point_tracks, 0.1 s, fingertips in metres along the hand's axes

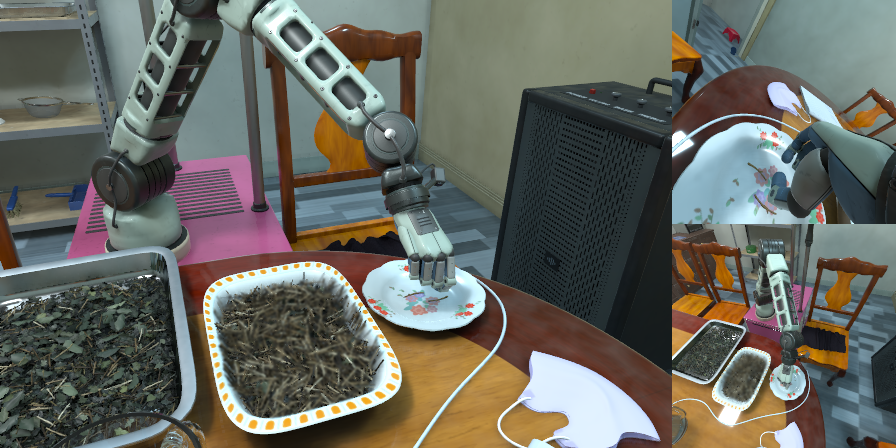R 139 91 724, 3 90 43, 40 38 -83, 7, tips 15 26 91, 15 53 92, 6 36 62, -9 34 55, -18 33 50. Camera 451, 0 -89 -46
0: (435.0, 210.0, 0.673)
1: (425.4, 280.9, 0.735)
2: (435.6, 289.7, 0.713)
3 thumb: (0.015, 0.026, 0.091)
4 index: (0.015, 0.053, 0.092)
5 middle: (0.006, 0.036, 0.062)
6 ring: (-0.009, 0.034, 0.055)
7 little: (-0.018, 0.033, 0.050)

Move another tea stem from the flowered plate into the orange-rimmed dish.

0: (435.0, 210.1, 0.673)
1: (425.4, 280.9, 0.735)
2: (435.5, 289.7, 0.713)
4 index: (0.015, 0.054, 0.092)
5 middle: (0.005, 0.037, 0.063)
7 little: (-0.017, 0.033, 0.050)
